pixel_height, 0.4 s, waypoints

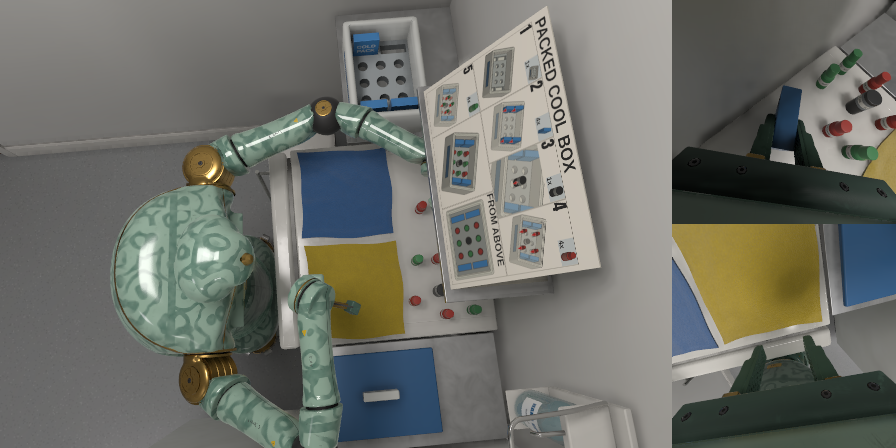R -48 1126 46, 0 100 0, 5 0 -100, 50. L 327 1184 259, 45 75 -49, -74 1 -67, 24. Base. Camera 1277, 0 98 21, 100 0 0

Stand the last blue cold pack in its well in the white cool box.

R315302152500500500500 L439175099500450500476 B500500500
